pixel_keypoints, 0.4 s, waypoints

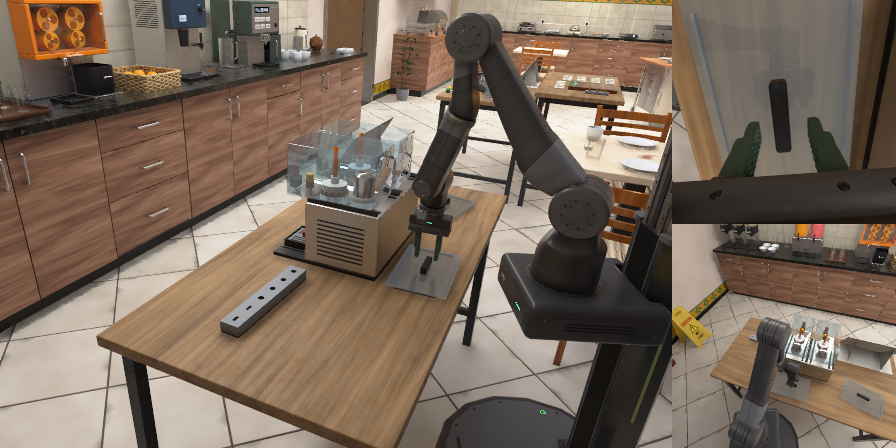R 255 84 1413, -3 91 42, -93 -19 33, 44. Base. Camera 714, 4 -91 -42

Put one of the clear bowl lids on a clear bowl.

R594502508599562507578555508 B500500500
